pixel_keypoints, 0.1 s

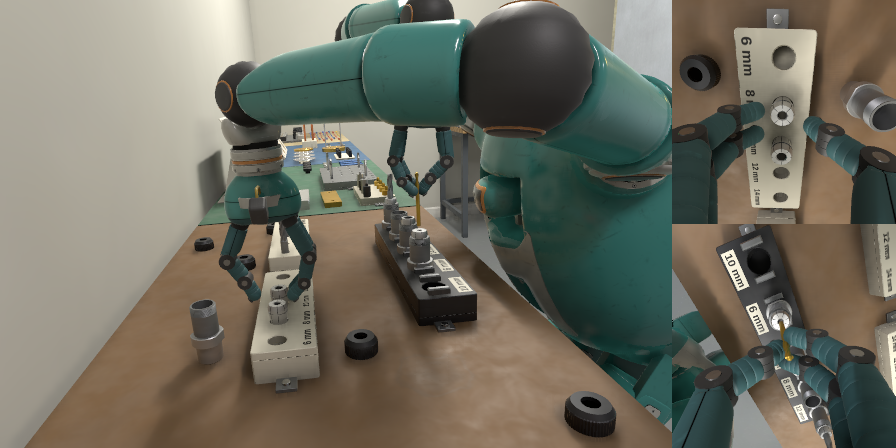R 126 -59 705, 0 97 25, -97 -6 22, 0, tips 0 -5 145, 12 8 146, -12 1 145. L -78 79 585, 8 96 27, -100 9 -2, 33, tips 0 26 146, 12 -24 147, -12 -25 147. Base. Camera 1175, -7 -96 -27

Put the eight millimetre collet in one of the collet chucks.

R585321499t500511495i500486494m500494497 L426461501418601501457596501t500498499i500502500m500503500 B500500500
